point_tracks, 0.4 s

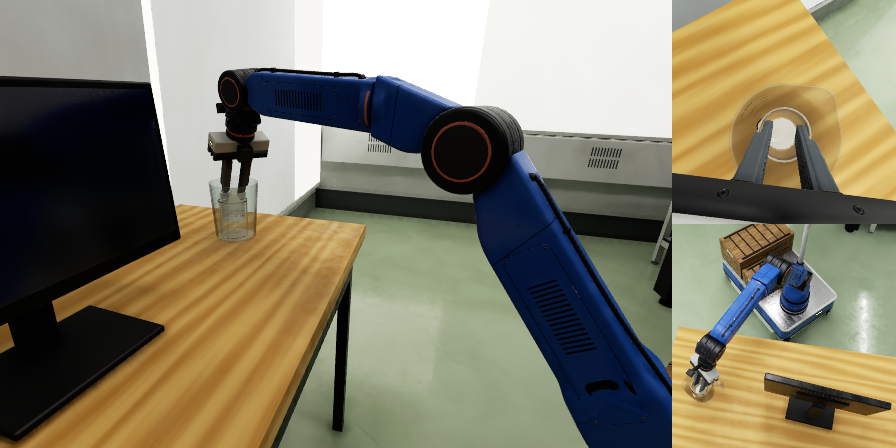R -261 -75 956, -26 76 60, 81 -16 56, 30. Camera 1130, 4 -94 -33
0: (237.0, 152.4, 0.884)
1: (222.4, 194.8, 0.942)
2: (241.5, 192.4, 0.970)

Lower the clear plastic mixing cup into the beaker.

0: (237.0, 152.1, 0.884)
1: (225.9, 194.1, 0.947)
2: (238.3, 192.6, 0.965)
